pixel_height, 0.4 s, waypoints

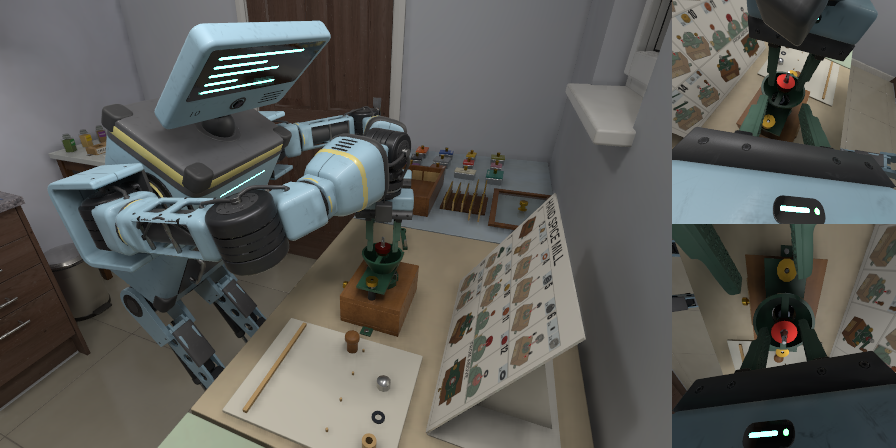R 87 416 672, 0 100 0, 99 0 -14, 41. L 100 389 747, -13 50 -85, -99 0 15, 44. Base. Camera 577, -1 48 88, 100 3 0

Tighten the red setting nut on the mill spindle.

R382244161499394500500 L384216188500500500500
